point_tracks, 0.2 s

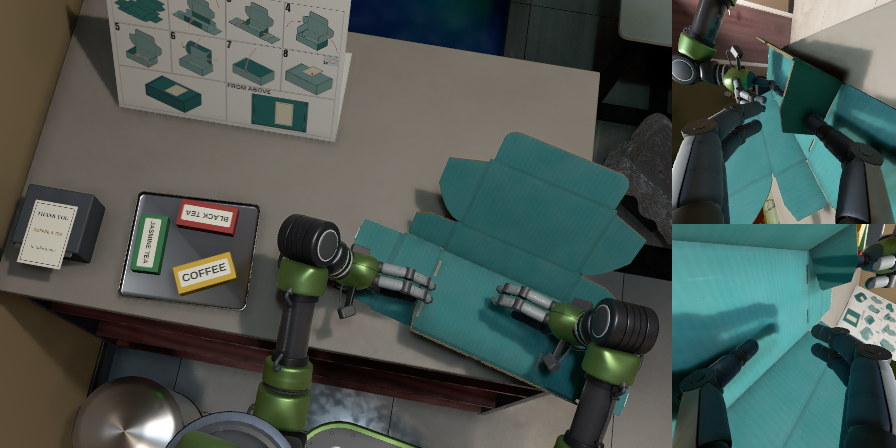R 302 142 1339, -70 -19 69, -53 -50 -68, 58, tips 0 -37 145, 12 38 147, -12 38 147. L 136 118 1315, 90 35 25, -34 20 92, 48, tips 0 33 146, 12 -32 146, -12 -32 146. Base. Camera 1365, 0 -29 -96
0: (573.7, 325.2, 1.256)
1: (518.7, 315.0, 1.365)
2: (501.5, 295.5, 1.312)
3: (0.000, -0.037, 0.145)
4: (0.012, 0.038, 0.147)
5: (-0.012, 0.038, 0.147)
10: (352.1, 268.8, 1.284)
11: (407.2, 294.8, 1.346)
12: (424.6, 290.0, 1.284)
13: (0.000, 0.033, 0.146)
14: (0.012, -0.032, 0.146)
15: (-0.012, -0.032, 0.146)
base: (0.000, 0.000, 0.000)

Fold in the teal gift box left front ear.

0: (572.3, 327.1, 1.265)
1: (521.0, 321.2, 1.386)
2: (496.8, 293.1, 1.310)
3: (0.000, -0.071, 0.141)
4: (0.012, 0.038, 0.146)
5: (-0.012, 0.039, 0.146)
10: (378.3, 272.1, 1.284)
11: (429.0, 302.5, 1.347)
12: (449.0, 298.2, 1.285)
14: (0.012, -0.033, 0.146)
